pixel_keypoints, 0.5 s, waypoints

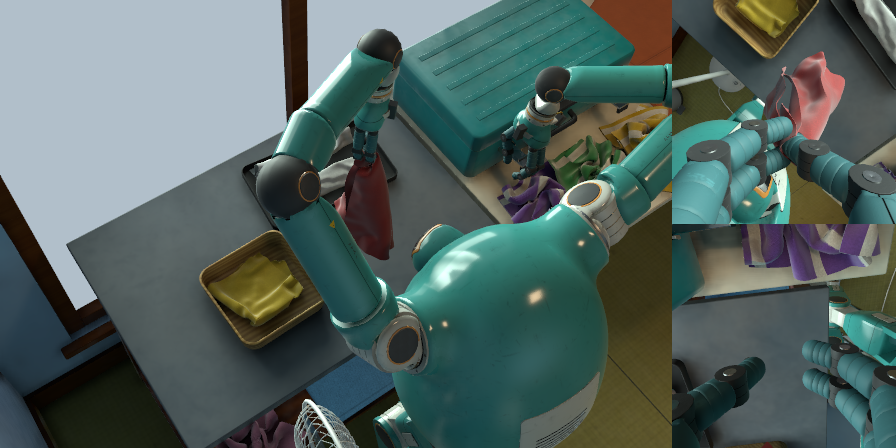R 388 -128 1806, -16 61 77, 52 72 -46, 26, tips 0 -22 145, 12 21 146, -12 21 147. L 56 -131 1525, -6 63 78, 26 -74 62, 0, tips 0 7 145, 12 -2 147, -12 -2 146. Base. Camera 2466, 2 -52 -85

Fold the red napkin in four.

R697352501673400500684419501t500499500i500500500m500500500 L565308534558372532556384532t500474485i500523487m500518490 B500500500
